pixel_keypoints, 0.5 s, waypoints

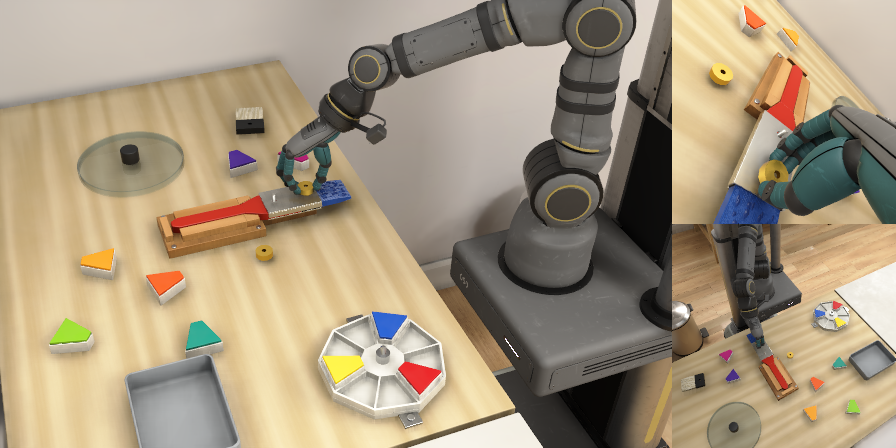R -45 -60 1338, 1 78 63, -99 10 -10, 18, tips 12 25 104, 18 55 105, 3 56 105. Base. Camera 843, 0 -78 -63

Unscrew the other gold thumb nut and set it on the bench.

R467341500472433505466445496t500514496i500489497m500494498
